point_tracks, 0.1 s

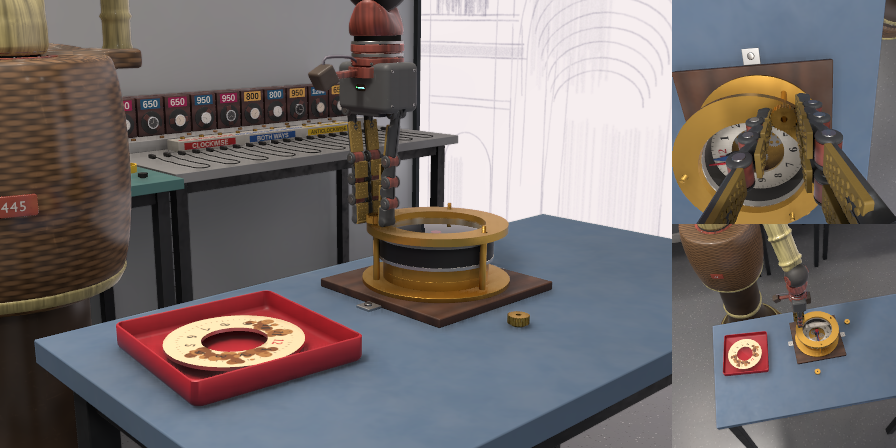R 52 -20 1048, 1 97 24, -62 -18 76, 22. Camera 334, -1 -97 -23
0: (376.3, 110.4, 1.020)
1: (387.5, 209.7, 1.032)
2: (365.5, 204.2, 1.064)

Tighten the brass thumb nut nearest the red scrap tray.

0: (374.9, 110.4, 1.020)
1: (377.4, 209.9, 1.032)
2: (372.8, 204.1, 1.064)
